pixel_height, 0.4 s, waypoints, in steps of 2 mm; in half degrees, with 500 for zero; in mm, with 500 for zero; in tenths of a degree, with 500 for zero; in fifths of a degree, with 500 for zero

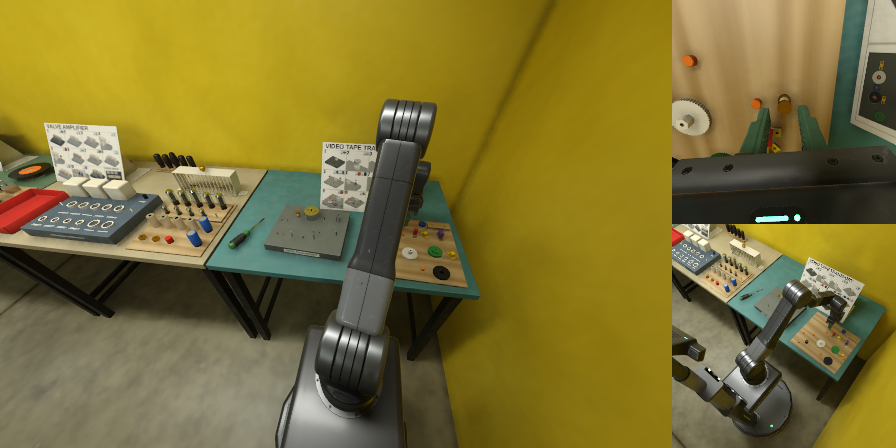R 284 626 682, 0 100 0, 11 0 99, 31. Base. Head 8 43. Camera 1527, 0 69 72, 100 0 0

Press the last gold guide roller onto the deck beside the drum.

R402225432 B500500500
